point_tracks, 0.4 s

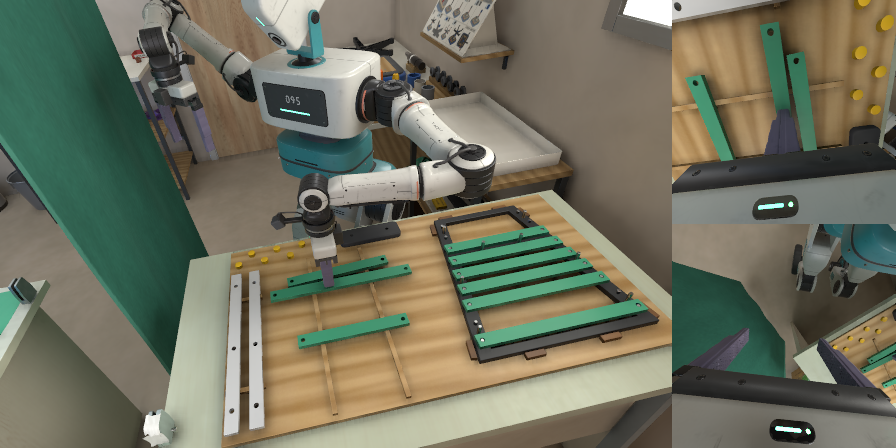R -399 -230 1054, 10 76 64, 84 28 -47, 128. L -18 136 908, 10 76 64, -17 -62 77, 0. Base. Camera 724, -10 -76 -64
0: (175.8, 98.7, 0.977)
1: (174.7, 136.0, 1.089)
2: (209.7, 145.6, 1.019)
10: (321.6, 243.1, 0.831)
11: (326.8, 276.5, 0.916)
12: (328.1, 282.6, 0.900)
base: (0.000, 0.000, 0.000)

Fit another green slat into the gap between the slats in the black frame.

0: (175.8, 98.7, 0.977)
1: (174.7, 136.0, 1.088)
2: (209.8, 145.6, 1.019)
10: (322.3, 246.5, 0.826)
11: (327.5, 279.7, 0.911)
12: (328.8, 286.0, 0.896)
